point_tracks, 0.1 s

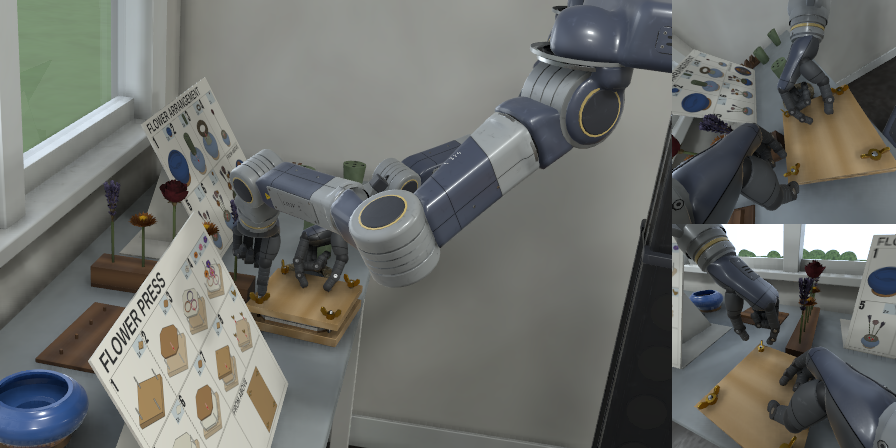R -36 102 1563, -15 96 -23, -99 -14 7, 15, tips 20 25 123, 17 66 124, 7 44 73, -10 41 65, -21 39 58. L -120 94 1484, -10 94 31, 4 32 -95, 23, tips 15 -21 124, 15 -73 125, 7 -43 74, -10 -41 66, -21 -39 60. Base. Camera 730, 9 -93 -37
0: (325.3, 215.5, 1.591)
1: (324.3, 283.2, 1.562)
2: (304.7, 280.3, 1.564)
3: (0.020, 0.025, 0.123)
4: (0.017, 0.066, 0.124)
5: (0.007, 0.044, 0.073)
6: (-0.010, 0.041, 0.065)
7: (-0.021, 0.039, 0.058)
10: (267.6, 211.0, 1.447)
11: (261.7, 285.1, 1.464)
12: (262.7, 275.3, 1.505)
13: (0.015, -0.021, 0.124)
14: (0.015, -0.073, 0.125)
15: (0.007, -0.043, 0.074)
16: (-0.010, -0.041, 0.066)
17: (-0.021, -0.039, 0.060)
base: (0.000, 0.000, 0.000)

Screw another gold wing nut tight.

0: (324.7, 222.4, 1.594)
1: (326.9, 290.5, 1.566)
2: (303.6, 287.5, 1.569)
3: (0.015, 0.022, 0.124)
4: (0.015, 0.072, 0.125)
6: (-0.010, 0.041, 0.064)
10: (265.8, 211.7, 1.448)
11: (261.7, 285.5, 1.467)
12: (260.3, 275.1, 1.507)
13: (0.015, -0.020, 0.124)
base: (0.000, 0.000, -0.001)
